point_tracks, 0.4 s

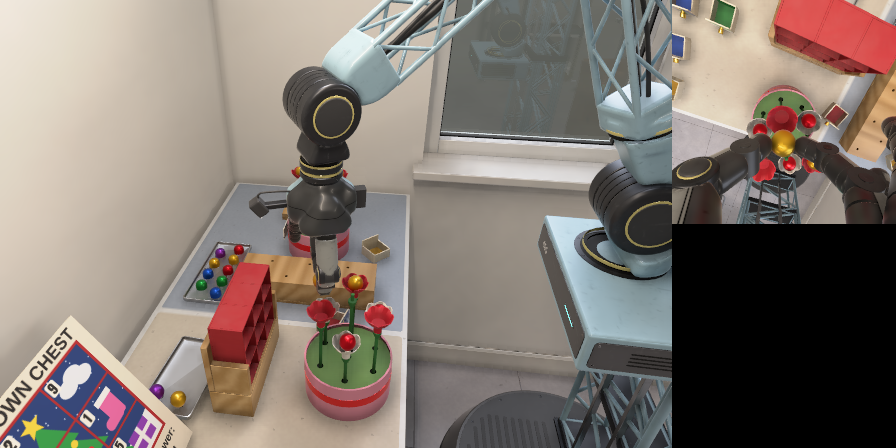R -23 77 784, -2 82 57, -19 -56 80, 22, tips 0 -25 176, 30 105 171, 0 21 178, -30 105 171. Base. Camera 786, 0 -84 -54
0: (320.4, 208.1, 0.715)
1: (322.7, 279.8, 0.767)
2: (318.5, 262.8, 0.801)
3: (0.000, -0.025, 0.176)
4: (0.030, 0.105, 0.171)
5: (0.000, 0.021, 0.178)
6: (-0.030, 0.105, 0.171)
base: (0.000, 0.000, 0.000)

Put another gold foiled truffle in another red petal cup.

0: (320.3, 236.0, 0.742)
1: (322.5, 300.3, 0.799)
2: (319.7, 289.0, 0.821)
3: (0.000, -0.022, 0.175)
4: (0.030, 0.112, 0.167)
5: (0.000, 0.018, 0.177)
6: (-0.030, 0.113, 0.167)
